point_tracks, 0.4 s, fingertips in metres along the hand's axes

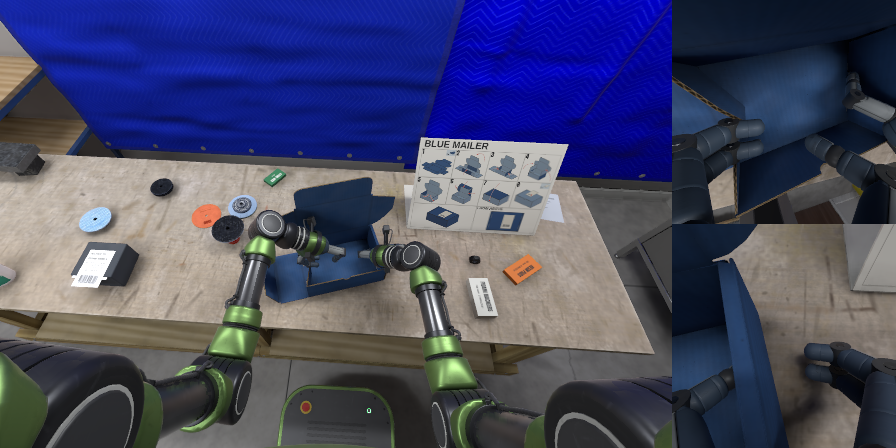R 143 84 986, 3 -4 100, 100 -8 -3, 46, tips 0 -35 132, 12 27 130, -12 28 130. L -28 110 907, 32 48 82, 94 -12 -30, 39, tips 0 29 129, 12 -27 130, -12 -27 131. Base. Head 3 57. Camera 1792, 0 -54 -84
0: (384.9, 254.7, 0.866)
1: (369.5, 250.3, 0.987)
2: (390.3, 248.7, 0.985)
3 thumb: (0.000, -0.035, 0.132)
4 index: (0.012, 0.027, 0.130)
5 middle: (-0.012, 0.028, 0.130)
10: (309.5, 243.1, 0.809)
11: (335.1, 259.7, 0.898)
12: (316.2, 261.4, 0.916)
13 thumb: (0.000, 0.029, 0.129)
14 index: (0.012, -0.027, 0.130)
15 middle: (-0.012, -0.027, 0.131)
base: (0.000, 0.000, 0.000)
head: (0.050, 1.000)

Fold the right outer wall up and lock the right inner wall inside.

0: (382.6, 250.2, 0.868)
1: (363.8, 247.1, 0.985)
2: (383.6, 243.8, 0.990)
3 thumb: (0.000, -0.034, 0.132)
4 index: (0.012, 0.027, 0.131)
5 middle: (-0.012, 0.027, 0.131)
10: (308.9, 244.4, 0.817)
11: (335.8, 260.7, 0.904)
12: (315.7, 262.7, 0.924)
14 index: (0.012, -0.035, 0.133)
15 middle: (-0.012, -0.029, 0.132)
